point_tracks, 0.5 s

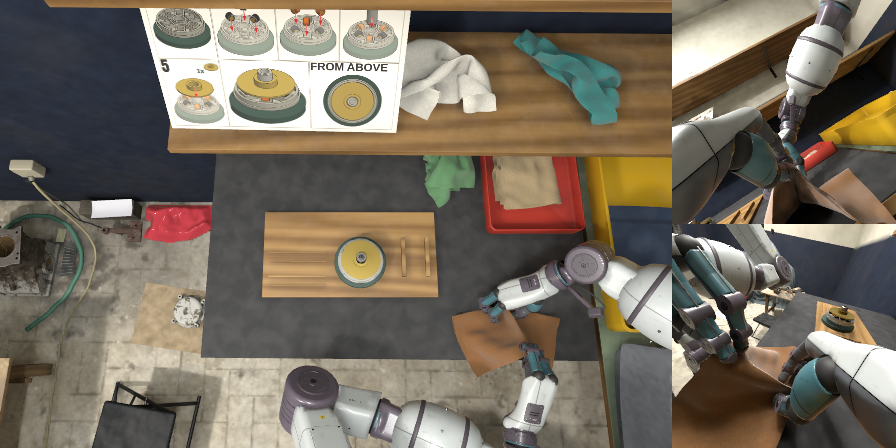R 414 223 1166, 0 57 82, -100 0 0, 23, tips 23 40 151, 30 80 153, 6 87 153. L 433 287 1065, 16 -59 79, -13 78 61, 0, tips 22 -47 154, 30 -64 155, 6 -60 154. Base. Camera 1209, 0 -26 -97
0: (520.5, 292.1, 1.068)
1: (513.5, 314.5, 1.166)
2: (496.0, 314.6, 1.166)
3: (0.023, 0.040, 0.151)
4: (0.030, 0.080, 0.153)
5: (0.006, 0.087, 0.153)
10: (539.3, 399.4, 0.970)
11: (527.9, 354.7, 1.071)
12: (531.3, 349.1, 1.059)
13: (0.022, -0.047, 0.154)
14: (0.030, -0.064, 0.155)
15: (0.006, -0.060, 0.154)
base: (0.000, 0.000, 0.000)

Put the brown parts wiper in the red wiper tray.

0: (518.0, 292.1, 1.068)
1: (507.8, 314.5, 1.166)
2: (497.1, 314.5, 1.166)
3: (0.022, 0.043, 0.151)
4: (0.030, 0.075, 0.153)
5: (0.006, 0.080, 0.153)
10: (539.3, 399.4, 0.970)
11: (527.9, 354.7, 1.071)
12: (531.3, 349.2, 1.059)
13: (0.024, -0.071, 0.145)
14: (0.029, -0.048, 0.148)
15: (0.006, -0.053, 0.151)
